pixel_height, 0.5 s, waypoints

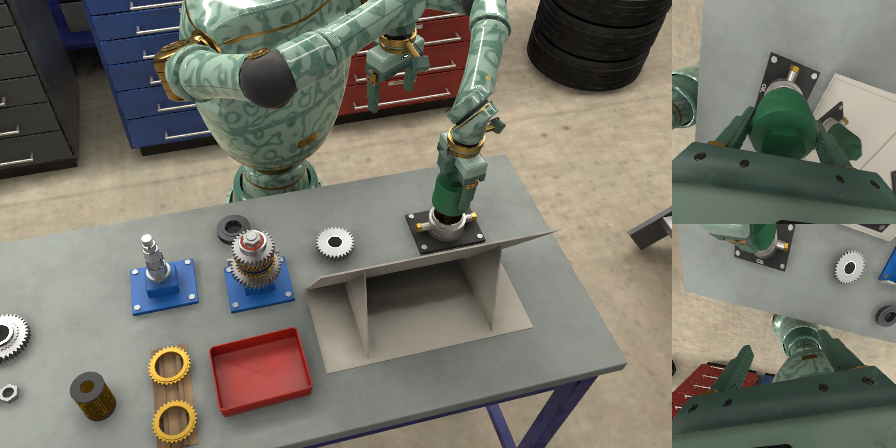R 119 834 1007, 0 100 0, -75 0 -66, 90. L 253 972 877, 0 100 0, 37 0 -93, 77. Base. Camera 1105, 1 78 63, 100 -1 0

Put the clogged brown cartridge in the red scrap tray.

R393096270 L486144191500500500490 B500500500
